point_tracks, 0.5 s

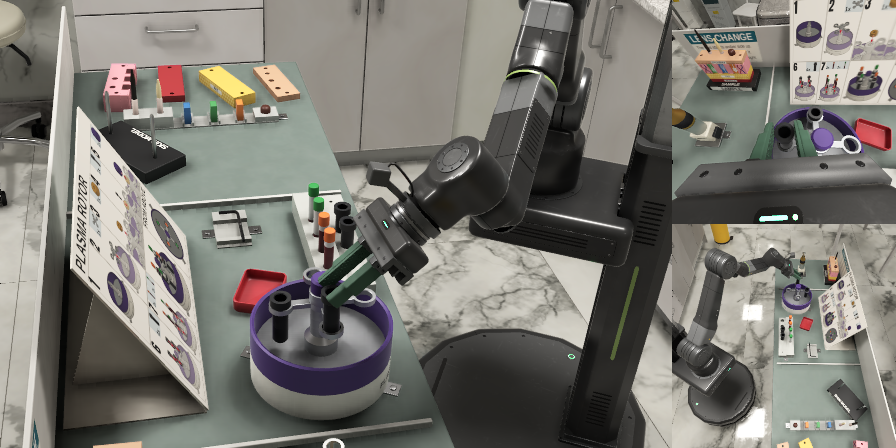R -3 82 1189, -75 65 16, -30 -55 78, 28. Base. Camera 932, 4 -83 -56
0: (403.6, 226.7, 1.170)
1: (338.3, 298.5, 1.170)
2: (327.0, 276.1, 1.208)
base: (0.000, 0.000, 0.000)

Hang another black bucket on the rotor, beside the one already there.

0: (401.0, 255.9, 1.195)
1: (336.6, 325.0, 1.198)
2: (326.7, 304.6, 1.231)
